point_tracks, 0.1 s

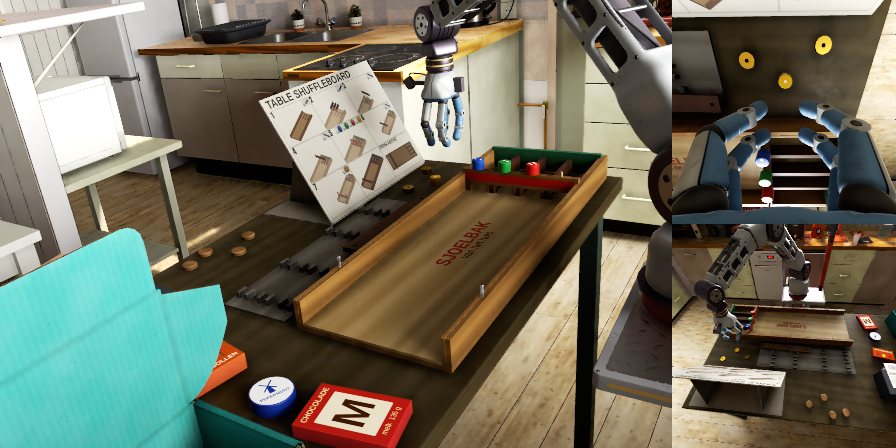R 244 -196 1469, 12 92 38, 56 -38 74, 35, tips 19 -25 146, 18 25 146, -18 25 146, -18 -25 146. Base. Camera 543, -12 -91 -39
0: (439.7, 83.0, 1.423)
1: (437.7, 139.6, 1.448)
2: (448.2, 132.7, 1.489)
3: (0.019, -0.025, 0.146)
4: (0.018, 0.025, 0.146)
5: (-0.018, 0.025, 0.146)
6: (-0.018, -0.025, 0.146)
base: (0.000, 0.000, 0.000)

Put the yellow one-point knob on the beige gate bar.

0: (436.0, 98.4, 1.445)
1: (433.8, 153.9, 1.471)
2: (444.3, 146.6, 1.512)
3: (0.019, -0.026, 0.146)
4: (0.018, 0.026, 0.146)
